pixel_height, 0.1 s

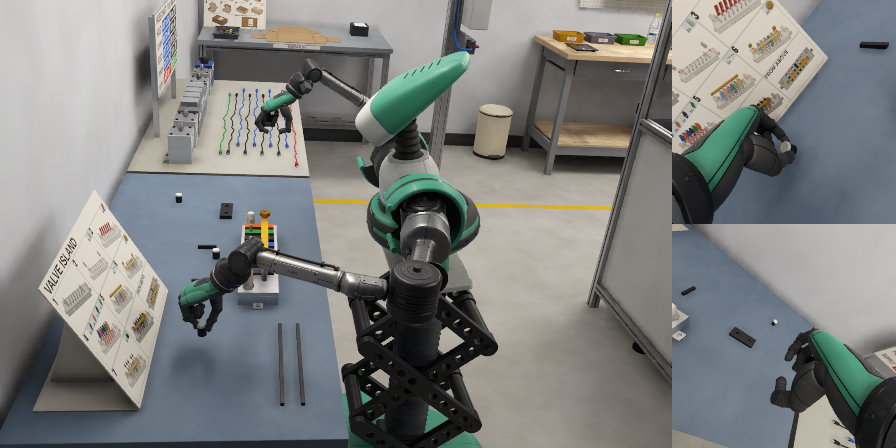R -143 673 1978, 0 100 -2, -100 0 -9, 16, tips 17 25 106, 17 68 108, 7 44 74, -10 40 66, -21 39 59. L -228 842 1210, 0 100 0, 97 0 -26, 3, tips 15 -33 124, 16 -59 125, 6 -44 67, -9 -40 59, -21 -39 54. Base. Camera 897, 3 44 90, 100 -7 0

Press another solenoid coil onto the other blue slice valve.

R273134224500500500501t500500500m500500500r500500499l500500500 L201323056500500500497t505460479i508538477m500500497r500499498l500499498 B500500500
